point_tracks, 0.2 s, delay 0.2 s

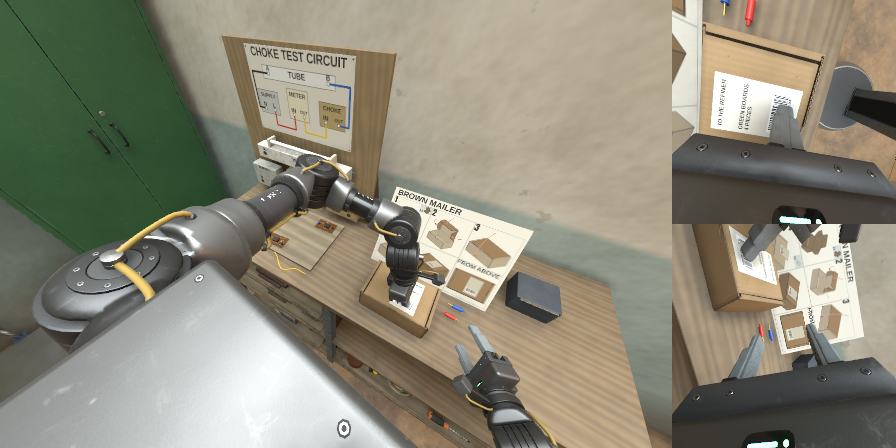R 322 286 548, 9 -40 91, 23 -89 -41, 60. L 210 236 676, 22 77 60, -54 61 -58, 0. Base. Camera 751, 0 -69 -72
0: (493.9, 393.2, 0.439)
1: (459.2, 350.5, 0.565)
2: (474.6, 328.4, 0.532)
10: (403.2, 276.4, 0.604)
11: (403.3, 304.0, 0.671)
12: (405.7, 298.6, 0.682)
base: (0.000, 0.000, 0.000)

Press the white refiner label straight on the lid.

0: (494.2, 393.0, 0.439)
1: (459.4, 350.4, 0.565)
2: (474.7, 328.2, 0.532)
10: (389.2, 250.2, 0.594)
11: (388.2, 286.0, 0.649)
12: (396.0, 270.7, 0.684)
